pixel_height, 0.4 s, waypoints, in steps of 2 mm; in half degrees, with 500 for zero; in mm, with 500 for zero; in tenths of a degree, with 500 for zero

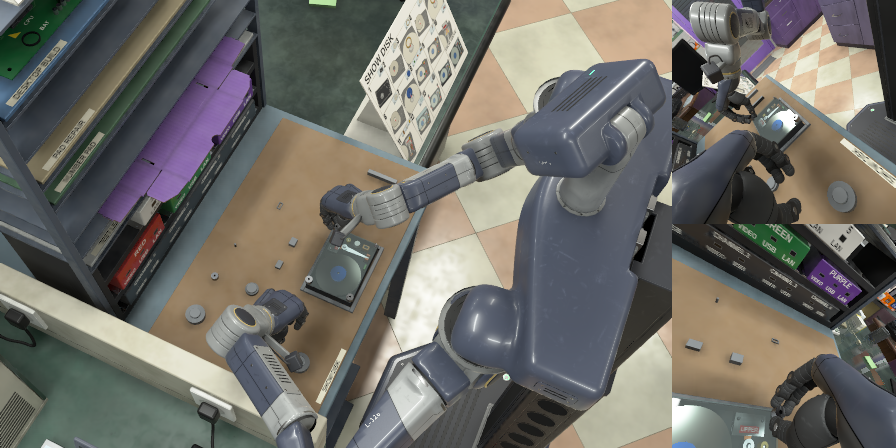R 39 1428 783, 0 100 0, -68 0 73, 6, tips 15 34 124, 24 56 125, 6 55 125, -10 43 56, -22 42 51. L -56 1375 525, 0 100 0, -58 0 -81, 24, tips 15 -27 124, 24 -66 125, 7 -66 125, -10 -40 66, -21 -39 60. Base. Camera 2359, 2 88 48, 100 -3 0

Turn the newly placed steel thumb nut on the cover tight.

R335225466500444500509t500494500i500506500m500505500r500499500l500500500 L286330492t500501500i500500500m500499500r500500499l500500500 B500500500
